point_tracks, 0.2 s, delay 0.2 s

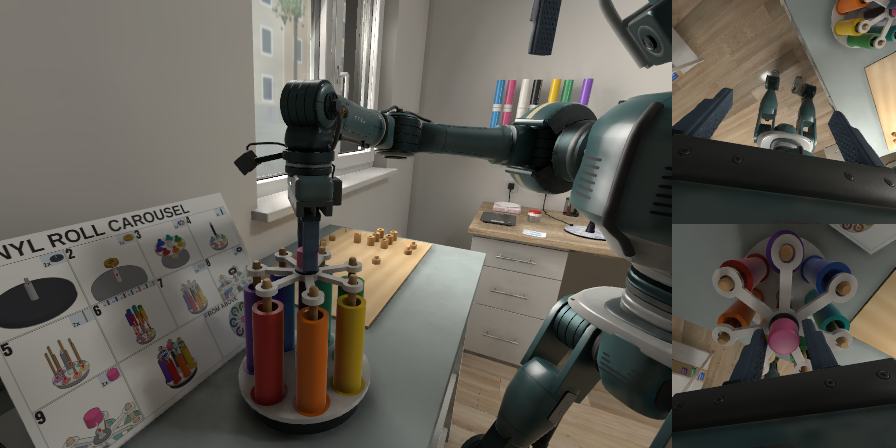R -42 46 517, -4 96 28, -22 -28 93, 42. L 213 -155 278, -4 96 29, -32 -28 90, 110. Base. Camera 426, 4 -96 -29
0: (307.5, 172.4, 0.483)
1: (309.6, 262.5, 0.488)
2: (303.3, 247.1, 0.546)
10: (650.4, -168.6, 0.244)
11: (536.7, 40.8, 0.337)
12: (711.3, 2.7, 0.219)
base: (0.000, 0.000, 0.000)

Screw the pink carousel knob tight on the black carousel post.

0: (307.5, 172.5, 0.483)
1: (308.4, 259.6, 0.498)
2: (304.5, 249.7, 0.536)
